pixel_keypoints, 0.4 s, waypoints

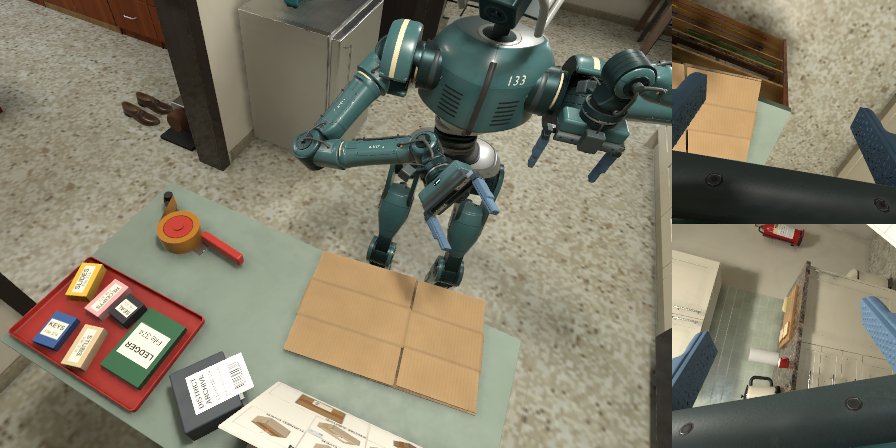R 246 6 744, 24 80 -54, -53 58 62, 110. L 463 -115 808, -6 62 79, 95 27 -14, 110. Base. Camera 893, 6 -62 -79

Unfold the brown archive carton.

R577452570591527608566537648 L758343500 B500500500
